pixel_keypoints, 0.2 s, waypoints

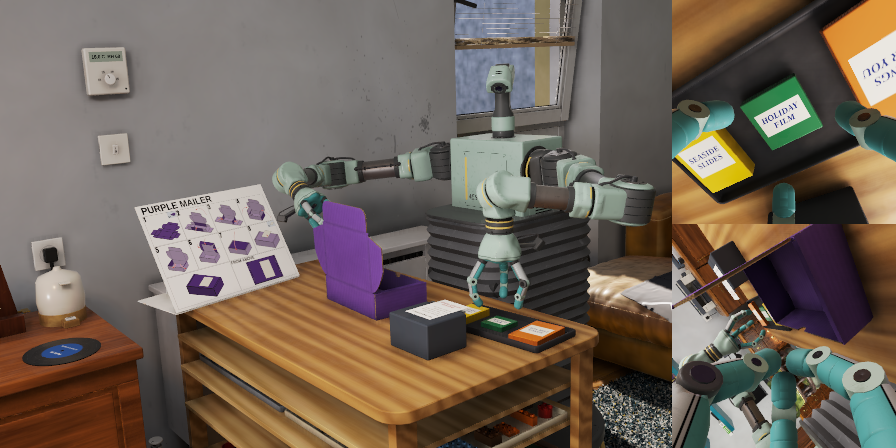R -18 8 1956, 51 60 -61, 61 26 75, 6, tips 0 -11 147, 9 5 146, -9 5 146. L 361 164 1585, 5 98 20, 63 12 -77, 78, tips 0 47 146, 41 -23 147, -41 -24 147. Base. Camera 1312, -6 -98 -20

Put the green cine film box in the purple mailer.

R471464500489501498496506502i500500500m500500500 L661535501680621501644608501t500500501i500500500m500500500 B500500500
